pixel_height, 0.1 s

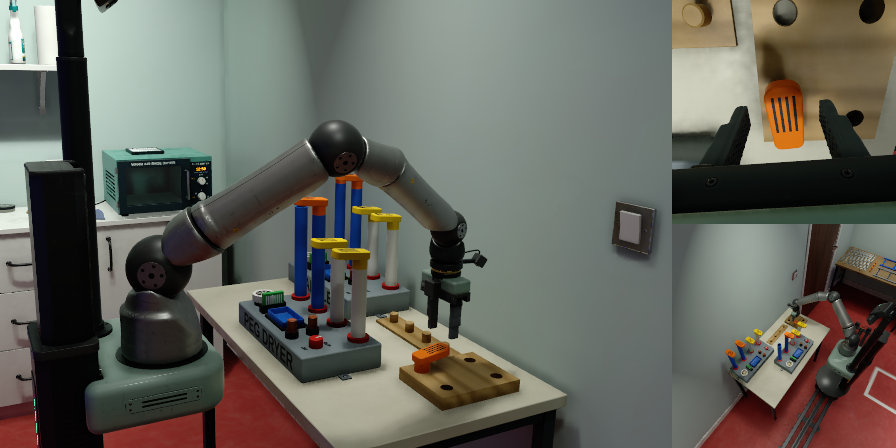R 243 546 1410, 0 100 0, 51 0 -86, 60. Base. Camera 662, 0 22 98, 100 -2 0

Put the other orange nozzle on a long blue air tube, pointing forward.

R441328114 B500500500
